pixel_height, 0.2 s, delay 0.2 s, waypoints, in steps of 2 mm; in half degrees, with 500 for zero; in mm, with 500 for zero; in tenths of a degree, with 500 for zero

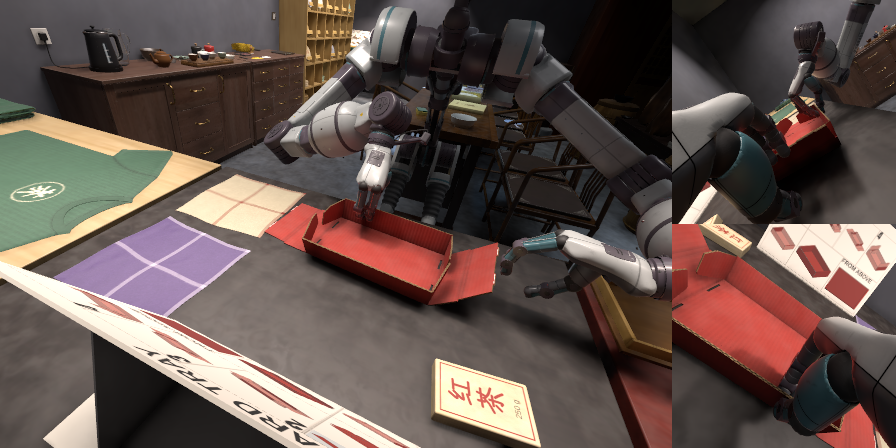R 125 409 658, 0 100 1, -41 1 -91, 0, tips 19 44 152, 26 61 153, 6 61 154. L 392 373 421, -50 83 26, 73 56 -38, 47, tips 21 -24 153, 30 -92 155, 6 -91 155. Base. Camera 1271, 5 56 83, 100 -10 0

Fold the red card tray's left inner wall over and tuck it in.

R367215428500499501500t504530488i503483492m501490495 L505275443500500500501t500500500i500500500 B500500500
